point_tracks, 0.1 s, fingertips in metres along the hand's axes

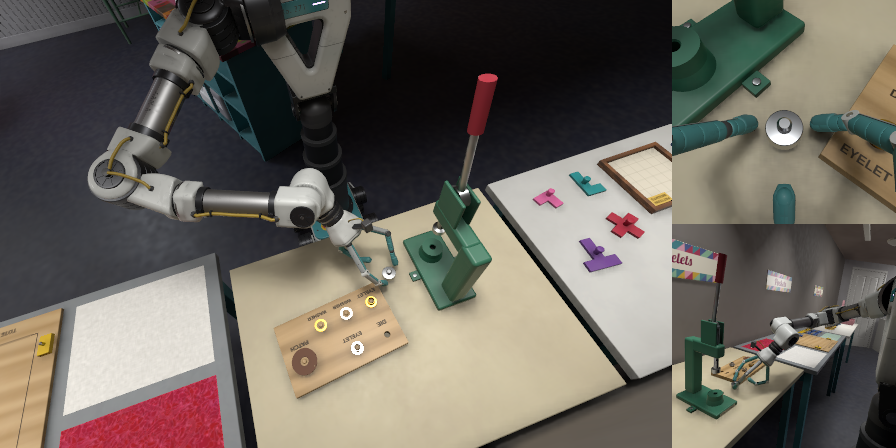R 121 119 798, 62 65 43, -73 68 2, 42, tips 0 -33 200, 29 17 199, -14 8 146. Camera 765, -8 -53 -84
0: (354.9, 240.4, 0.746)
1: (392.2, 262.0, 0.797)
2: (374.0, 278.9, 0.798)
3 thumb: (0.000, -0.033, 0.200)
4 index: (0.029, 0.017, 0.199)
5 middle: (-0.014, 0.008, 0.146)

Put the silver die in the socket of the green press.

0: (354.9, 241.2, 0.749)
1: (392.1, 262.8, 0.800)
2: (374.0, 279.5, 0.801)
3 thumb: (0.000, -0.034, 0.200)
5 middle: (-0.014, 0.008, 0.145)
